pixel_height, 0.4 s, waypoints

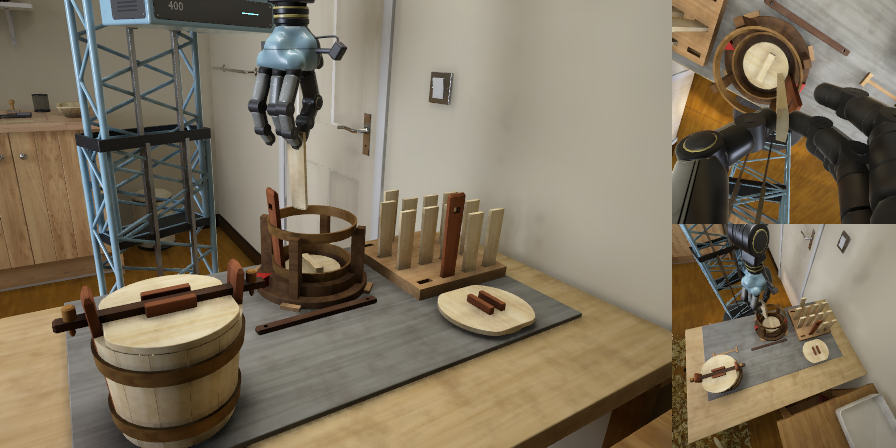R -70 130 857, 3 100 4, -55 5 -83, 7, tips 0 -18 176, 30 37 178, 0 12 177, -30 36 178. Base. Camera 471, 1 34 94, 100 -3 0

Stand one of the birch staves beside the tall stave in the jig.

R288186238500502500493t500508497i500500501m500489495r500501500 B500500500
